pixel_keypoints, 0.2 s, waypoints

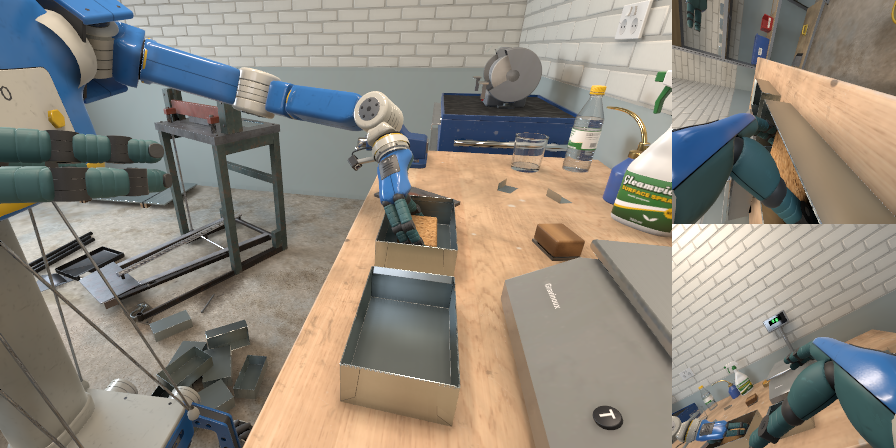R -160 -40 247, 59 -14 79, 80 7 -59, 96, tips 15 -12 123, 21 106 124, 4 106 125. L 138 15 614, 52 83 21, 27 -40 88, 96, tips 15 16 121, 21 -111 121, 4 -107 125. Camera 309, -1 -90 -44

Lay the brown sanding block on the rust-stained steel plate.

R072416500234414500308409500 L545422500582494497577535504t500482504i500512504m500509501
